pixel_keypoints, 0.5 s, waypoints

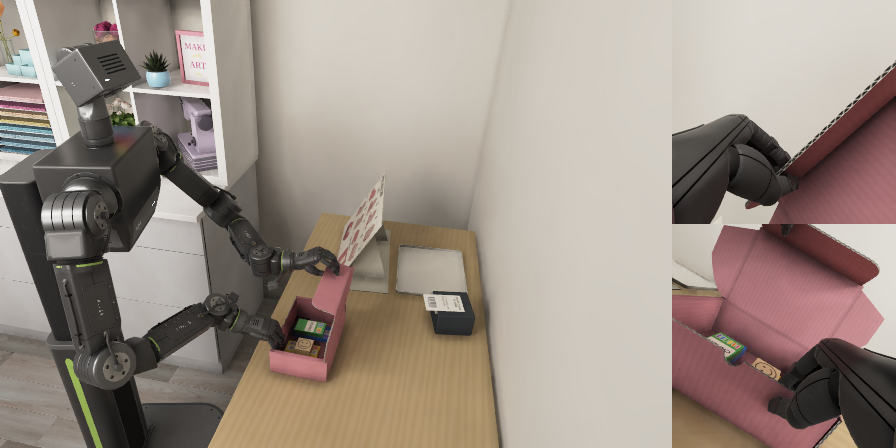R -160 319 1279, 37 70 61, 92 -19 -35, 0, tips 13 33 104, 17 43 105, 3 43 104, -10 42 102, -23 44 92. L -4 134 1261, 82 52 25, -57 67 47, 0, tips 11 -32 104, 17 -45 105, 3 -45 104, -11 -44 102, -23 -48 91. Base. Camera 979, 3 -87 -50

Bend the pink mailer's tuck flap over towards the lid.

R421633500438672500444670499t503526487i500486494m500498499r501495497l503496498 L456534497487574503496563497t500510500i500488499m500489500r500490500l500489501 B500500500
